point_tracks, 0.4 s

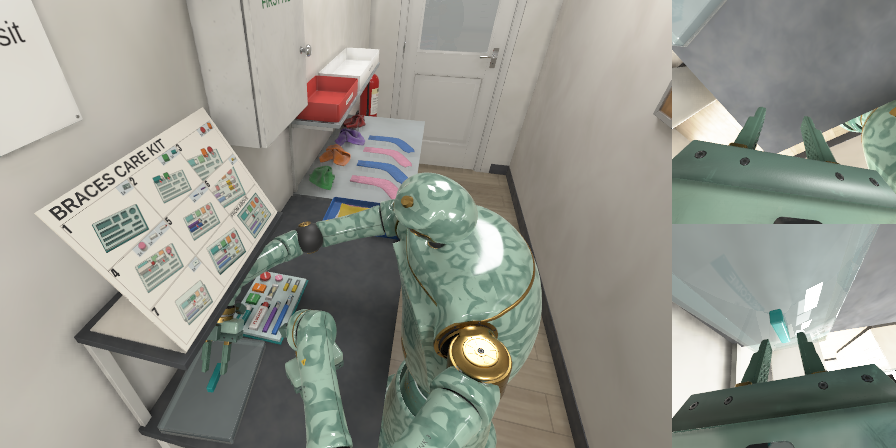R -300 355 885, -9 99 -5, 99 9 -11, 36. L -42 362 788, 1 79 62, 84 -34 41, 50. Base. Camera 887, 0 -80 -60
0: (219.1, 317.6, 0.891)
1: (203.0, 364.9, 0.889)
2: (224.6, 368.0, 0.882)
10: (313.2, 357.2, 0.714)
11: (329.5, 379.3, 0.803)
12: (301.9, 396.1, 0.774)
base: (0.000, 0.000, 0.000)

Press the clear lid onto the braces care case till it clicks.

0: (219.1, 321.5, 0.893)
1: (203.0, 368.8, 0.890)
2: (224.6, 371.8, 0.884)
10: (313.2, 357.0, 0.714)
11: (329.5, 379.1, 0.803)
12: (301.9, 395.9, 0.774)
